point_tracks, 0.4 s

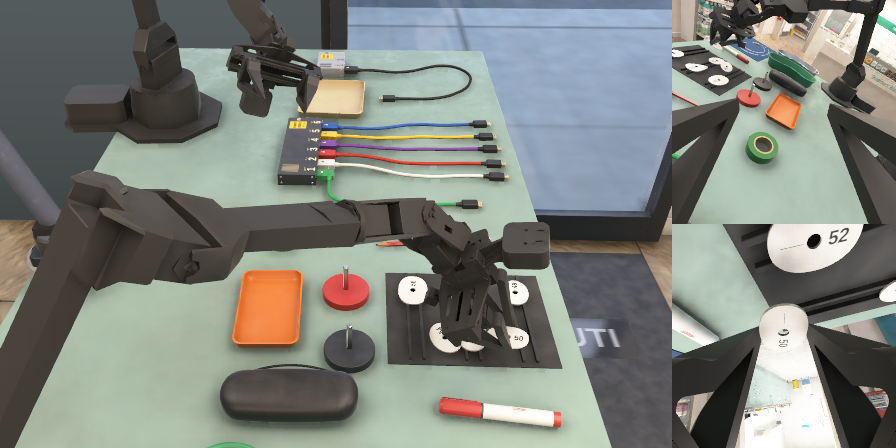R 206 130 809, 60 66 44, 24 -68 70, 34. L -80 -182 1013, 19 73 -66, -90 -15 -41, 66. Camera 647, -1 -79 -61
0: (453.5, 267.8, 0.756)
1: (504.6, 349.1, 0.790)
2: (507.2, 313.9, 0.828)
10: (272.3, 57.6, 1.093)
11: (255.2, 96.1, 0.995)
12: (308.3, 108.6, 1.031)

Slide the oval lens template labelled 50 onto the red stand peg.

0: (417.7, 230.7, 0.754)
1: (468.4, 313.0, 0.791)
2: (469.2, 281.5, 0.829)
10: (272.3, 57.5, 1.092)
11: (255.2, 96.0, 0.995)
12: (308.3, 108.6, 1.031)
